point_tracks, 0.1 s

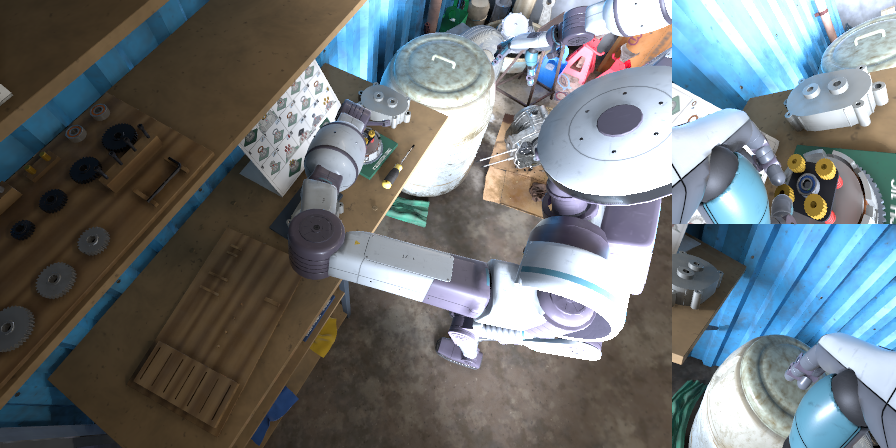R 613 -531 1369, 6 43 90, -68 -64 35, 119, tips 21 -14 152, 30 130 154, 6 130 155. L 64 -302 1350, 4 44 90, 11 89 -44, 4, tips 24 -41 133, 27 -75 135, 9 -55 82. Base. Camera 1185, -5 -43 -90
0: (525.4, 40.0, 1.261)
1: (529.6, 79.7, 1.344)
2: (495.8, 59.4, 1.393)
3: (0.021, -0.014, 0.152)
4: (0.030, 0.130, 0.154)
5: (0.006, 0.130, 0.155)
10: (353.7, 109.9, 1.243)
11: (354.1, 137.1, 1.345)
12: (353.2, 131.6, 1.356)
13: (0.024, -0.041, 0.133)
14: (0.027, -0.075, 0.135)
15: (0.009, -0.055, 0.082)
base: (0.000, 0.000, 0.000)

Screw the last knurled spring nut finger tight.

0: (525.3, 39.9, 1.260)
1: (529.5, 79.7, 1.344)
2: (495.7, 59.4, 1.393)
10: (353.1, 110.2, 1.244)
11: (353.1, 136.7, 1.348)
12: (353.8, 132.0, 1.356)
13: (0.025, -0.050, 0.129)
14: (0.029, -0.066, 0.131)
15: (0.009, -0.056, 0.080)
